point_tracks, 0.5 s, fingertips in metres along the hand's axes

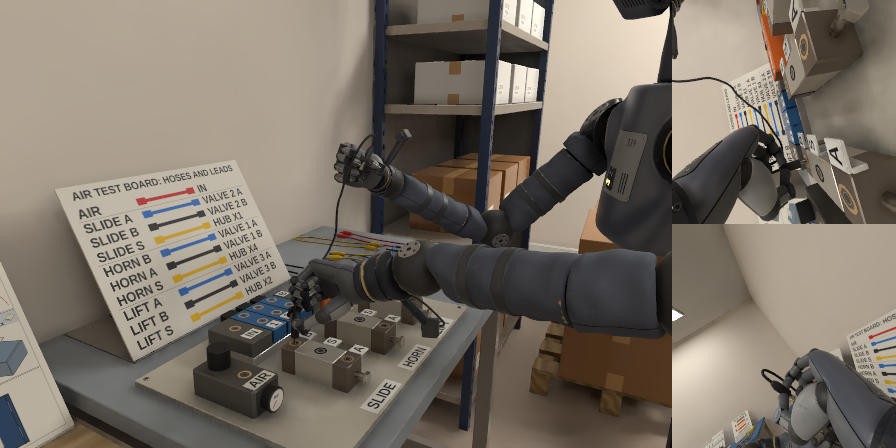R 52 -110 869, 14 19 -97, -89 -40 -21, 0, tips 18 36 105, 19 56 107, 7 45 62, -10 43 56, -22 42 51. L -71 147 731, -83 55 -6, 25 27 -93, 0, tips 18 -35 107, 19 -56 109, 6 -45 62, -11 -42 56, -22 -42 51. Base. Camera 1251, 0 -97 -25
0: (352.9, 156.2, 0.985)
1: (369.8, 162.6, 0.871)
2: (359.8, 157.7, 0.867)
3 thumb: (0.018, 0.036, 0.105)
4 index: (0.019, 0.056, 0.107)
5 middle: (0.007, 0.045, 0.062)
6 ring: (-0.010, 0.043, 0.056)
7 little: (-0.022, 0.042, 0.051)
10: (354.6, 277.4, 0.738)
11: (288.2, 325.5, 0.722)
12: (286.1, 319.3, 0.741)
13 thumb: (0.018, -0.035, 0.107)
14 index: (0.019, -0.056, 0.109)
15 middle: (0.006, -0.045, 0.062)
16 ring: (-0.011, -0.042, 0.056)
17 little: (-0.022, -0.042, 0.051)
base: (0.000, 0.000, 0.000)

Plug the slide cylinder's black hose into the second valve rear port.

0: (352.7, 156.3, 0.985)
1: (369.6, 162.7, 0.871)
2: (359.6, 157.8, 0.866)
3 thumb: (0.020, 0.054, 0.094)
4 index: (0.024, 0.037, 0.093)
5 middle: (0.007, 0.045, 0.063)
7 little: (-0.021, 0.041, 0.051)
10: (354.7, 288.2, 0.740)
11: (288.6, 336.7, 0.723)
12: (286.4, 330.2, 0.742)
13 thumb: (0.021, -0.057, 0.093)
14 index: (0.023, -0.035, 0.093)
16 ring: (-0.011, -0.043, 0.056)
